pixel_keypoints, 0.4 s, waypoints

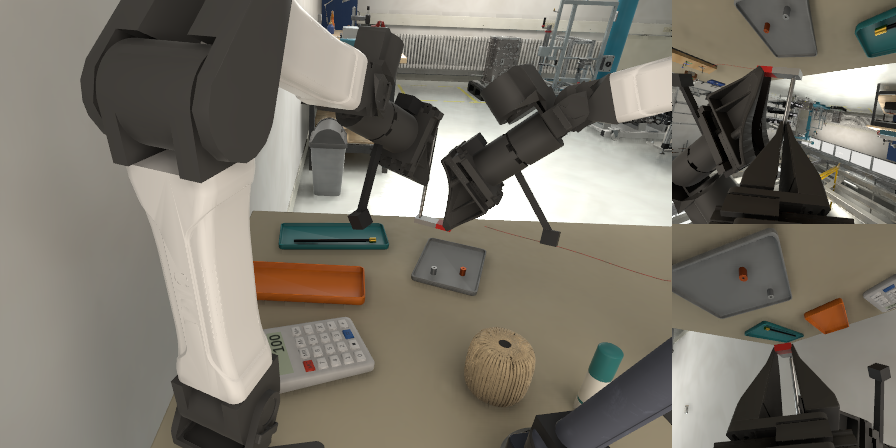R 185 -3 687, -66 46 59, -45 38 -81, 19. L 133 -68 669, 68 20 71, -62 -37 69, 5. Camera 425, 3 -88 -47

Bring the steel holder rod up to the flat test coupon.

R684432524617488503615500513 L535397510581431499590437503
